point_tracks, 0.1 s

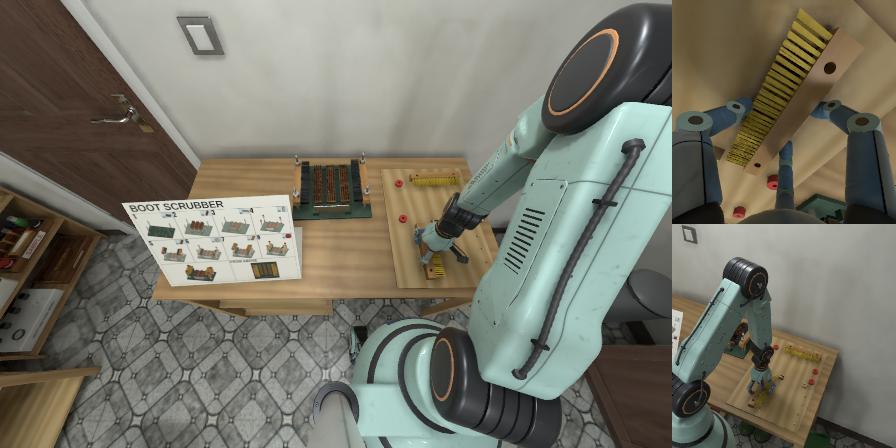R 306 86 761, 0 47 88, -100 3 -1, 66, tips 0 -47 146, 33 21 146, -30 20 146. Base. Head 0 62. Camera 741, 0 -47 -88
0: (439.8, 233.3, 0.654)
1: (437.8, 248.0, 0.761)
2: (412.7, 248.8, 0.760)
3: (0.000, -0.047, 0.146)
4: (0.033, 0.021, 0.146)
5: (-0.030, 0.020, 0.146)
base: (0.000, 0.000, 0.000)
head: (0.001, 1.082)

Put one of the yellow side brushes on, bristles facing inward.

0: (440.1, 233.0, 0.653)
1: (435.8, 247.8, 0.759)
2: (415.1, 248.5, 0.758)
3: (0.000, -0.038, 0.146)
4: (0.033, 0.016, 0.146)
5: (-0.027, 0.012, 0.145)
